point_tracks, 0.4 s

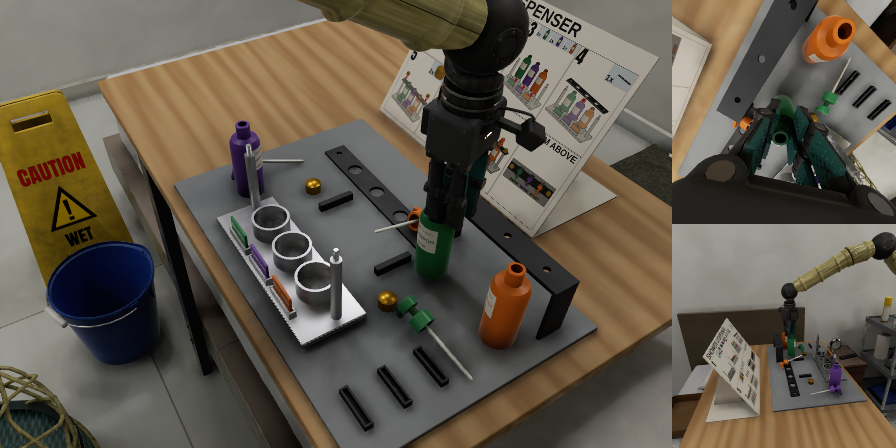R 145 -25 747, 0 72 69, -64 53 -55, 19. Camera 653, 0 -73 -69
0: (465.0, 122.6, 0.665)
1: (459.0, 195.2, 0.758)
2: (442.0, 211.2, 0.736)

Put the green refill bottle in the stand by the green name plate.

0: (415.4, 74.8, 0.647)
1: (411.3, 158.6, 0.736)
2: (402.0, 166.6, 0.725)
